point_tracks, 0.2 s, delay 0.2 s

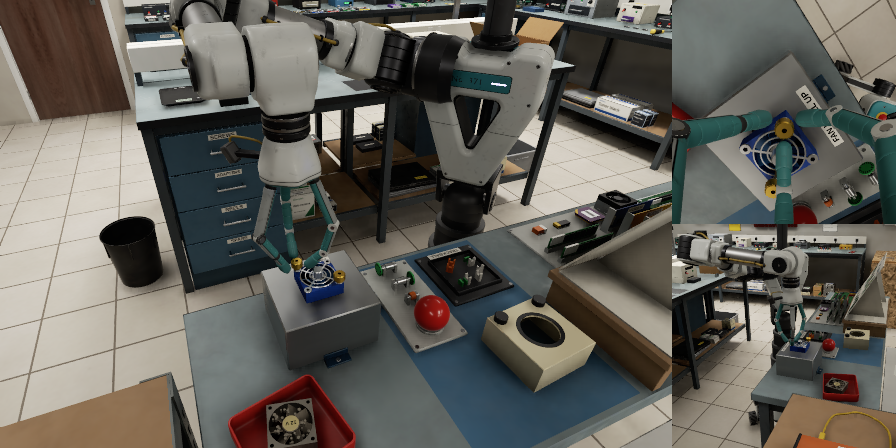R -61 54 636, 0 83 56, 68 -41 60, 25, tips 0 -19 200, 16 9 200, -16 9 199. Camera 531, 0 -83 -56
0: (290.2, 190.4, 0.568)
1: (283.9, 265.6, 0.622)
2: (305.8, 251.9, 0.649)
3: (0.000, -0.019, 0.200)
4: (0.016, 0.009, 0.200)
5: (-0.016, 0.009, 0.199)

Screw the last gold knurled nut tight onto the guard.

0: (290.5, 190.8, 0.568)
1: (298.1, 268.2, 0.618)
2: (292.8, 250.0, 0.654)
5: (-0.017, 0.009, 0.199)
